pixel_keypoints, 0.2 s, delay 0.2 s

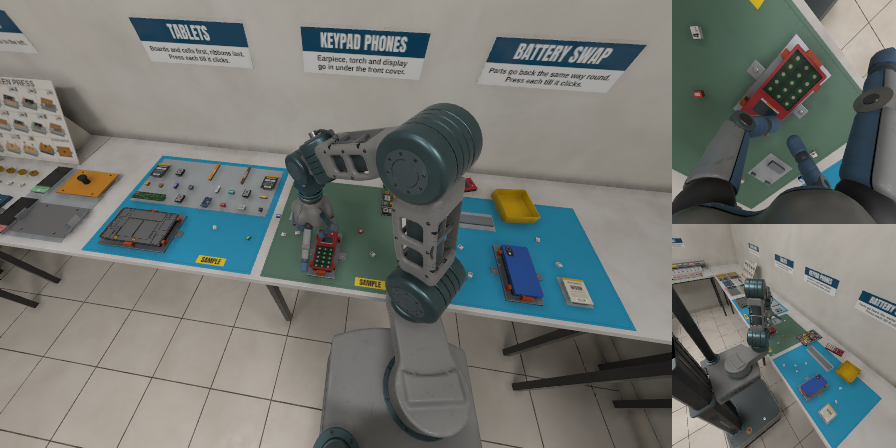R -62 26 746, 0 59 81, -99 -14 10, 19, tips 0 -19 158, 124 0 138, 0 19 158, -124 0 138. Base. Camera 693, 0 -59 -81

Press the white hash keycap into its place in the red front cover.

R461463518470504517461502516t500507497i498500502m500492496r501500501 B500500500
